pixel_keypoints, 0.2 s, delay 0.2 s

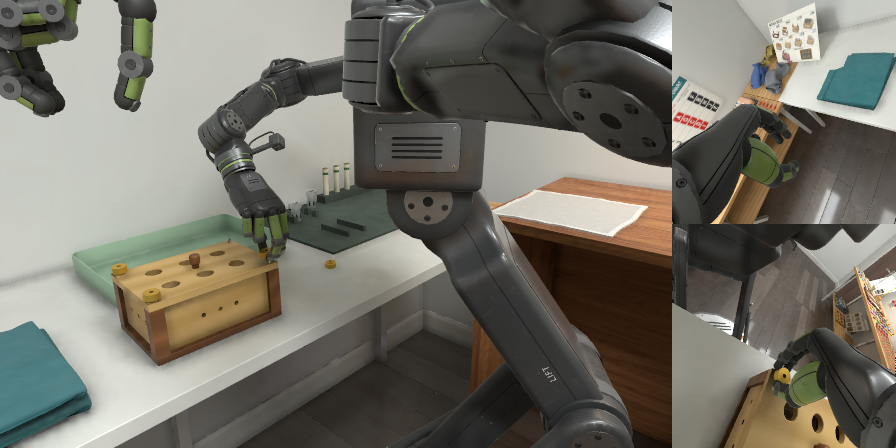R -116 45 852, 2 95 31, 64 22 -73, 15, tips 15 30 124, 24 58 125, 6 62 125, -10 43 56, -22 42 51. L -162 -86 318, 3 95 31, 99 -7 12, 34, tips 15 -23 124, 23 -71 126, 6 -71 125, -10 -40 66, -22 -39 60. Base. Camera 1192, -3 -95 -31

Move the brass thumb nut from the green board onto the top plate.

R428441502430539496436544509t500516495i499495498m500490496r500499500l501500501 L212078500290298499211303501t501500500i500500500m500500500r500500500l500500500 B500500500
